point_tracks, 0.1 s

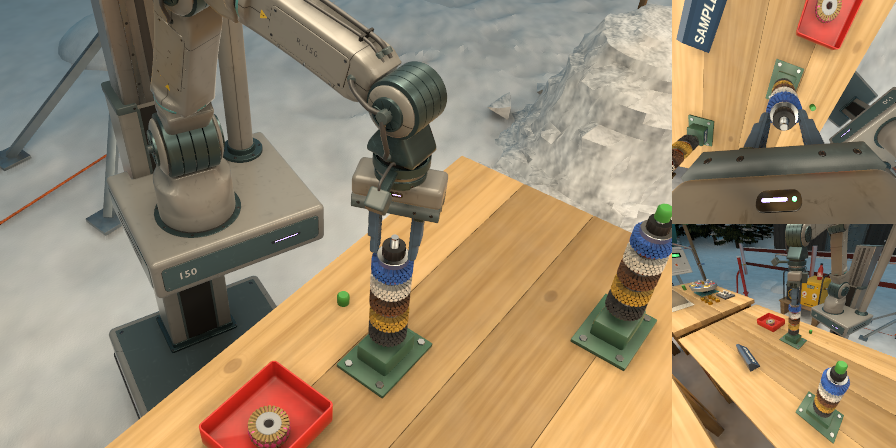R 78 29 916, -1 74 67, -96 -20 21, 40. Camera 869, 0 -75 -67
0: (399.5, 173.0, 0.836)
1: (415.6, 249.3, 0.909)
2: (371.3, 240.0, 0.922)

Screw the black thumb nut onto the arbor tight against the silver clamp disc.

0: (398.7, 173.3, 0.835)
1: (414.7, 240.9, 0.921)
2: (371.4, 248.7, 0.910)
